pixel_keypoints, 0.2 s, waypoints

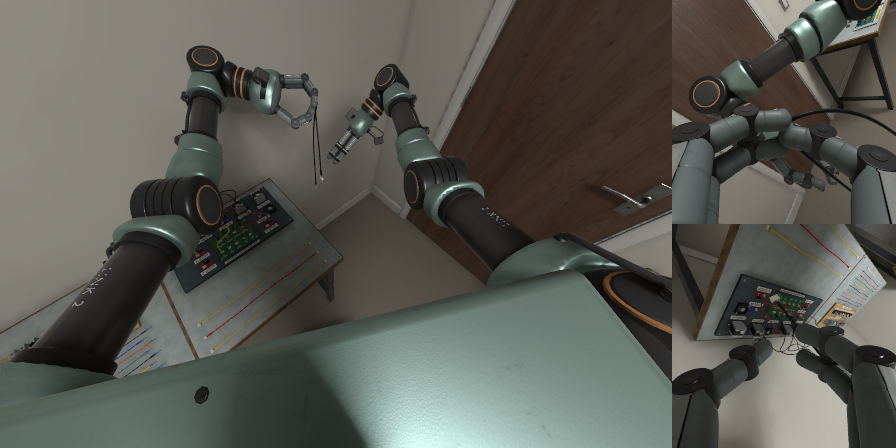R -3 -209 682, -63 64 44, -11 49 -87, 18, tips 0 -18 146, 12 17 147, -12 17 147. L -44 -269 520, 96 22 19, -25 96 15, 0, tips 0 5 129, 12 -3 130, -12 -3 131. Base. Camera 812, 0 -51 -86

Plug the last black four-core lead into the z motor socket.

R521355507497402517494408507t500500500i500501500m500501500 Lt500485488i500513491m500512491 B500500500
